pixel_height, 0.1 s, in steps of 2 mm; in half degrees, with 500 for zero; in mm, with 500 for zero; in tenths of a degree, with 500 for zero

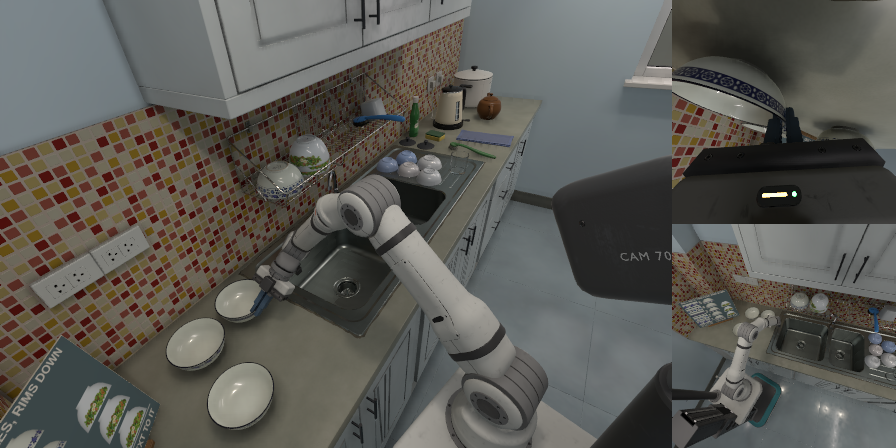R -293 762 636, -59 68 -43, 76 31 -57, 5. Base. Camera 1630, -5 59 80, 100 8 0

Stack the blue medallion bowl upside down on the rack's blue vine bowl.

R255307438500500500495 B500500500
